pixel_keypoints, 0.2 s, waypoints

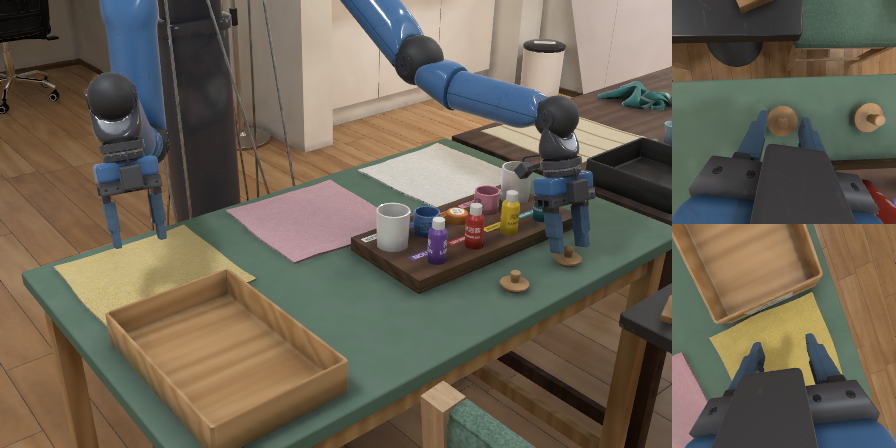R -316 19 1240, 15 98 16, -90 20 -38, 60. L 414 34 1371, 15 98 16, -90 20 -38, 46. Base. Camera 1458, -1 -89 -46

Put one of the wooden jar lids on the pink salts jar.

R289406500 L723435504716539504743528503
